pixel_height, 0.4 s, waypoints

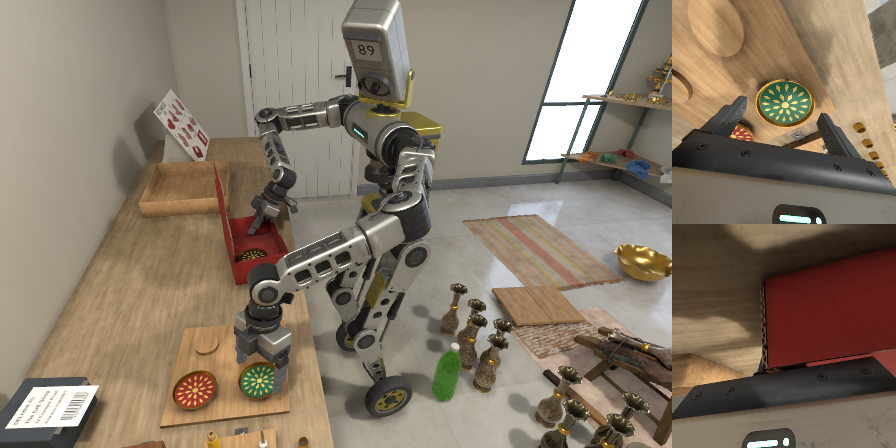R -257 678 1049, -54 82 -20, 37 2 -93, 9. L -133 658 493, -11 98 -14, 77 0 -63, 99. Base. Camera 706, 2 53 85, 100 -3 0

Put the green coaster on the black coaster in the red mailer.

R250230023501499503498 L259375032500500500475 B500500500
